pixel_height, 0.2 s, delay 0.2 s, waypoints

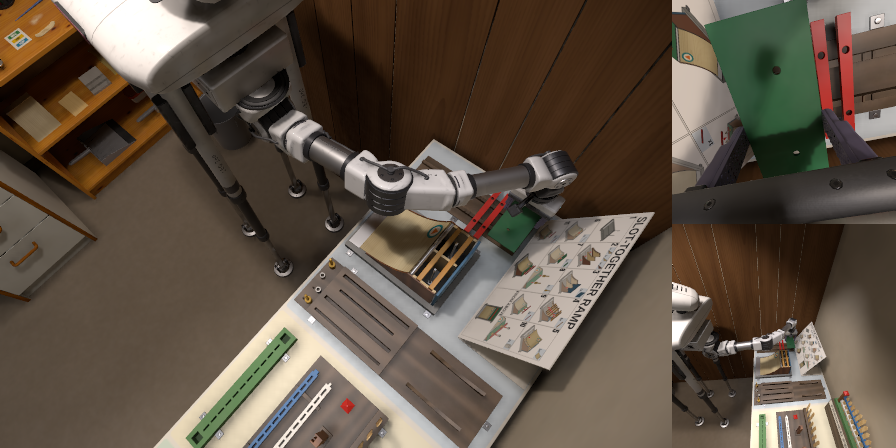R 395 1026 455, 0 100 0, -75 0 66, 77. Base. Camera 1106, -8 91 40, 100 9 0

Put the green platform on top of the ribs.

R510215143500500500494 B500500500
